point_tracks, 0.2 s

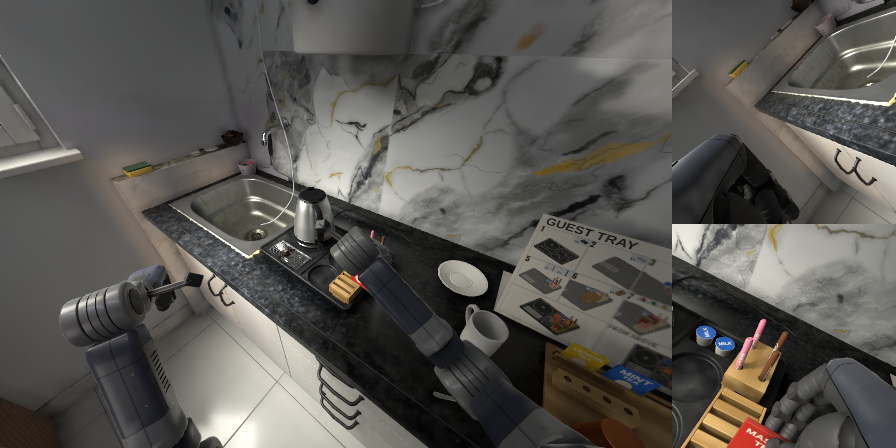R 71 118 643, -12 66 74, 65 -51 56, 1, tips 15 38 124, 24 54 125, 6 54 126, -10 43 56, -22 42 51. L -382 170 549, -12 64 76, 48 71 -52, 0, tips 21 -44 80, 17 -48 125, 6 -44 74, -10 -40 66, -22 -39 60. Base. Camera 1474, 0 -80 -61
0: (371.6, 239.5, 0.554)
1: (359.0, 268.9, 0.637)
2: (363.4, 264.2, 0.648)
3: (0.015, 0.038, 0.124)
4: (0.024, 0.054, 0.125)
5: (0.006, 0.054, 0.126)
6: (-0.010, 0.043, 0.056)
7: (-0.022, 0.042, 0.051)
10: (144.6, 271.1, 0.458)
11: (170.4, 300.1, 0.543)
12: (169.4, 292.6, 0.554)
13: (0.021, -0.044, 0.080)
14: (0.017, -0.048, 0.125)
15: (0.006, -0.044, 0.074)
16: (-0.010, -0.040, 0.066)
17: (-0.022, -0.039, 0.060)
base: (0.000, 0.000, 0.000)

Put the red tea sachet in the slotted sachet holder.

0: (354.3, 237.9, 0.565)
1: (343.3, 268.4, 0.644)
2: (347.8, 264.1, 0.656)
3: (0.016, 0.050, 0.120)
4: (0.023, 0.050, 0.124)
5: (0.005, 0.048, 0.122)
6: (-0.010, 0.044, 0.055)
10: (144.5, 271.1, 0.458)
11: (170.3, 300.2, 0.543)
12: (169.3, 292.7, 0.554)
16: (-0.010, -0.040, 0.067)
